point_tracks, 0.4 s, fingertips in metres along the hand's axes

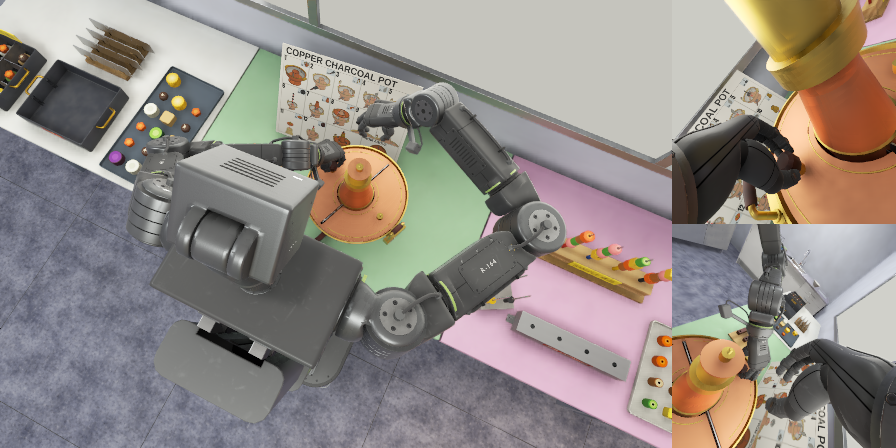R 91 -210 939, -2 23 97, -93 -35 7, 30, tips 13 18 105, 20 61 105, 6 60 105, -9 34 55, -18 33 50. L -9 -163 1119, 0 26 97, -79 59 -16, 19, tips 13 -23 104, 20 -54 105, 5 -56 105, -8 -34 54, -18 -33 49. Base. Camera 1228, 0 -26 -96
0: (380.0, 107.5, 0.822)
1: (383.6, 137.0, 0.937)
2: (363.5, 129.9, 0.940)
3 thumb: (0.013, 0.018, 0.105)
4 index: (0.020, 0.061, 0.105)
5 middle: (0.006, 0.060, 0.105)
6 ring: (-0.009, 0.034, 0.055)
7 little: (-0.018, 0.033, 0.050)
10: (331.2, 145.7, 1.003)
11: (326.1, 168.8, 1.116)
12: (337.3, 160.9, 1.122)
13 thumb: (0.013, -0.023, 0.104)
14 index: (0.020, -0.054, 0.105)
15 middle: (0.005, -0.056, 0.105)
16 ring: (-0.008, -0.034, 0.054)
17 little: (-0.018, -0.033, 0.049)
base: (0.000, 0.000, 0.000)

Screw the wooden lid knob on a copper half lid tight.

0: (379.7, 107.2, 0.822)
1: (383.5, 136.8, 0.937)
2: (363.3, 129.6, 0.941)
3 thumb: (0.013, 0.017, 0.105)
6 ring: (-0.009, 0.034, 0.056)
10: (330.9, 145.2, 1.003)
11: (327.4, 163.5, 1.120)
12: (335.8, 165.5, 1.118)
13 thumb: (0.013, -0.035, 0.101)
14 index: (0.019, -0.049, 0.103)
15 middle: (0.005, -0.051, 0.103)
16 ring: (-0.008, -0.034, 0.051)
17 little: (-0.017, -0.033, 0.046)
